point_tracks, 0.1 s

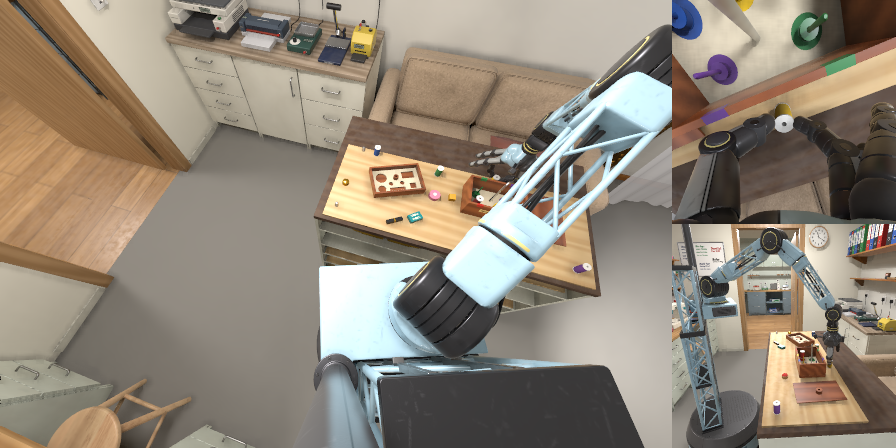R 692 -203 1079, -5 39 92, -74 -63 22, 22, tips 0 -24 176, 30 115 165, 0 22 178, -30 116 164. Camera 951, 0 -43 -90
0: (517.2, 157.8, 0.969)
1: (501.6, 178.3, 1.075)
2: (492.8, 172.5, 1.084)
3: (0.000, -0.024, 0.176)
4: (0.030, 0.115, 0.165)
5: (0.000, 0.022, 0.178)
6: (-0.030, 0.116, 0.164)

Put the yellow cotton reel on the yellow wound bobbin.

0: (517.2, 157.8, 0.969)
1: (500.1, 177.3, 1.076)
2: (494.3, 173.5, 1.083)
3: (0.000, -0.021, 0.175)
4: (0.030, 0.112, 0.167)
5: (0.000, 0.016, 0.177)
6: (-0.030, 0.112, 0.167)
